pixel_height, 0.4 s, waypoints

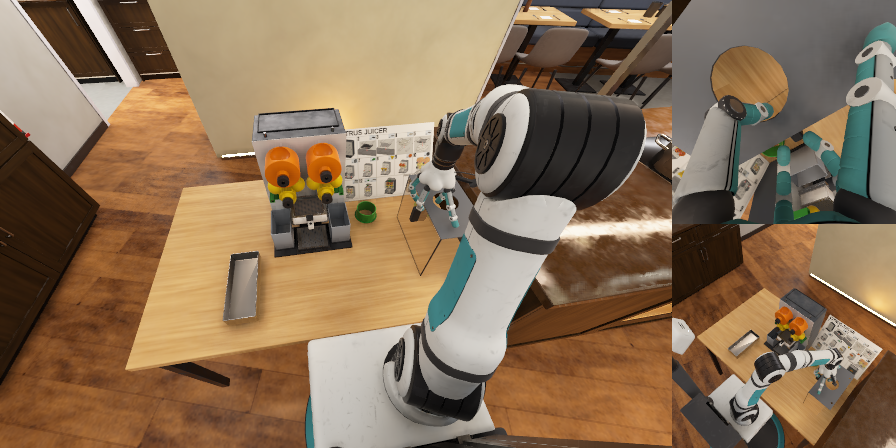R 294 584 555, 2 100 1, -99 2 -15, 52, tips 0 -34 147, 111 -36 131, 20 27 147, -20 27 147, -109 -35 133. Base. Head -9 52. Camera 823, 0 78 62, 100 0 0

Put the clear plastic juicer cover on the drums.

R426203227500500500499i503499497m501500500r500500500l495498495 B500500500
